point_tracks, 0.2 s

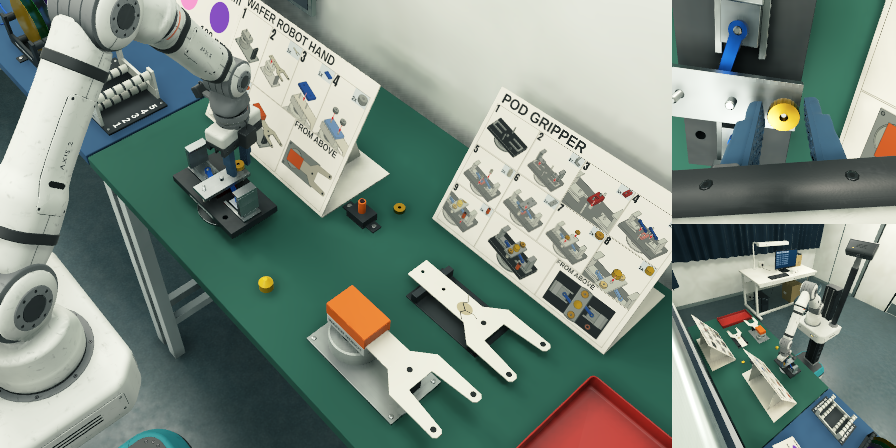R -196 -120 1483, -1 65 76, 59 -61 53, 31. Base. Camera 1142, 0 -65 -76
0: (231.5, 118.2, 1.392)
1: (228.9, 170.8, 1.470)
2: (245.7, 156.3, 1.497)
base: (0.000, 0.000, 0.000)

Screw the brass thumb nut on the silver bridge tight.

0: (231.4, 117.8, 1.392)
1: (234.3, 172.2, 1.466)
2: (240.3, 154.4, 1.500)
